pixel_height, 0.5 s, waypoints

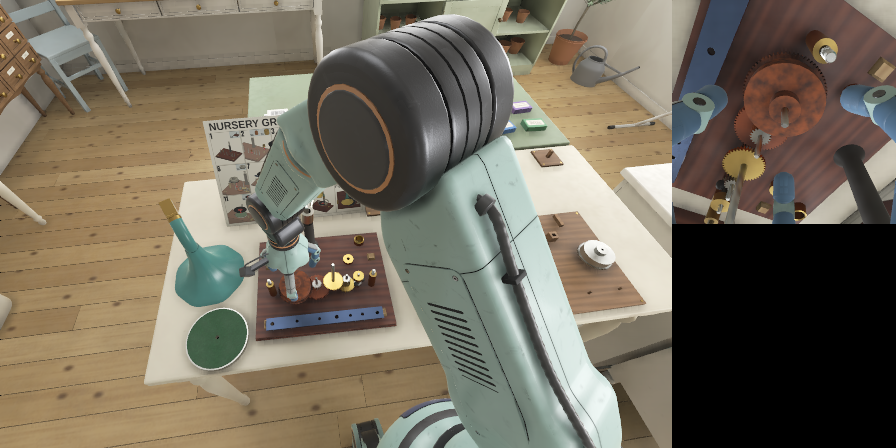R -99 656 332, 0 100 -1, -11 1 99, 88, tips 0 -52 147, 45 26 147, -45 26 146. Base. Head -8 54. Camera 759, 0 81 59, 100 0 0

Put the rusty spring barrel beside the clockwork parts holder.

R294283054501500500501t500500500i500500500m500500500 B500500500 E499500
